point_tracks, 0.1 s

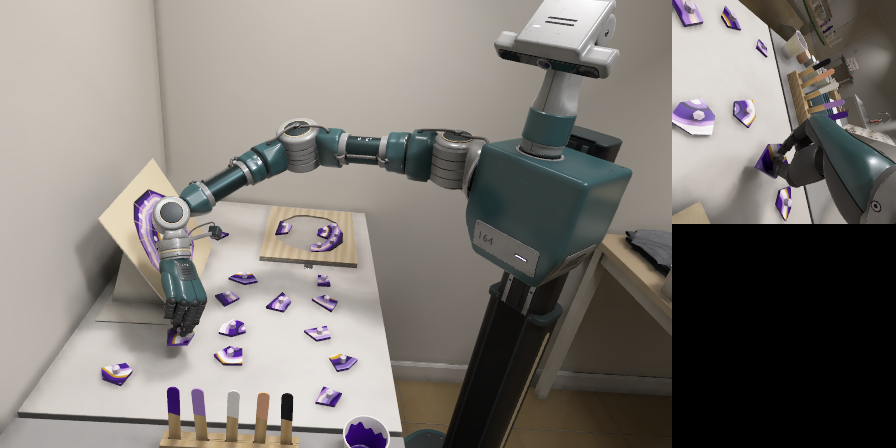R -307 206 904, -32 91 25, 70 41 -59, 1, tips 15 35 124, 16 57 125, 7 44 66, -10 41 58, -21 41 53. Base. Camera 1512, 10 -88 -47
0: (194.6, 273.1, 0.874)
1: (177.5, 323.9, 0.910)
2: (182.7, 329.6, 0.898)
3: (0.015, 0.035, 0.124)
4: (0.016, 0.057, 0.125)
5: (0.007, 0.044, 0.066)
6: (-0.010, 0.041, 0.058)
7: (-0.021, 0.041, 0.053)
base: (0.000, 0.000, 0.000)

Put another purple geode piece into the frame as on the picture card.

0: (210.0, 265.3, 0.899)
1: (192.4, 312.2, 0.943)
2: (194.9, 318.2, 0.928)
3: (0.017, 0.047, 0.120)
4: (0.018, 0.047, 0.121)
5: (0.007, 0.044, 0.064)
7: (-0.021, 0.041, 0.051)
